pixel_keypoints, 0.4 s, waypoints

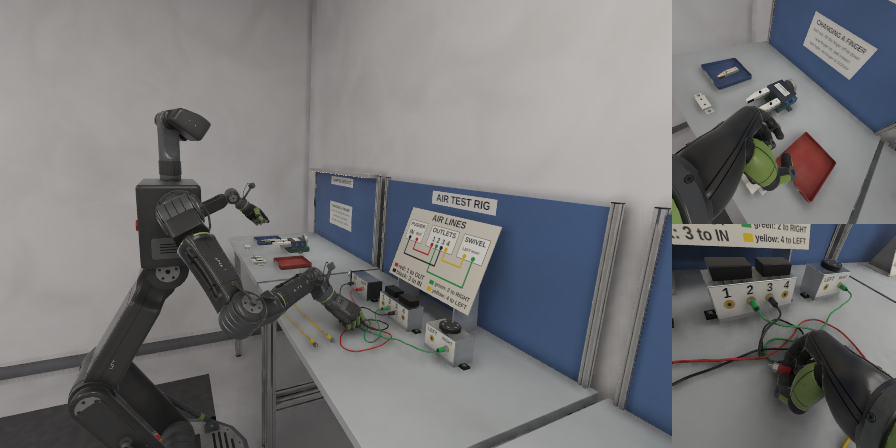R 52 336 1138, 14 82 55, 91 11 -41, 0, tips 17 35 106, 20 57 107, 6 44 67, -10 40 59, -21 40 54. L -343 -3 1735, 70 71 -6, -6 -3 -100, 12, tips 17 -28 106, 18 -66 107, 6 -44 74, -10 -40 66, -22 -40 59. Base. Camera 535, 4 -98 -18

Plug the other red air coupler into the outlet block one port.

R507590496515626497517628500t501504498i500494498m500500497r500501497l500501498 L415473500t500500500i500500500m500500500r500500500l500500499 B500500500
